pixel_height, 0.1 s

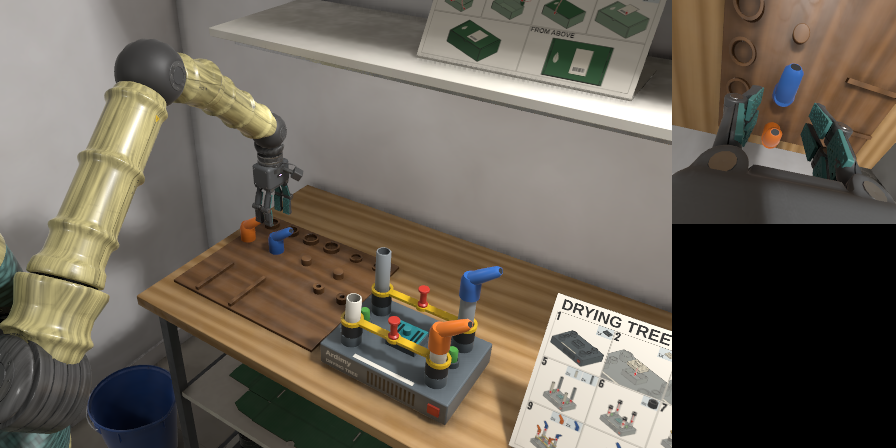R -164 858 1403, 0 100 0, -58 0 -81, 62. Camera 988, 0 54 84, 100 0 0

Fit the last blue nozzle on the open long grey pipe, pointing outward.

R273214121
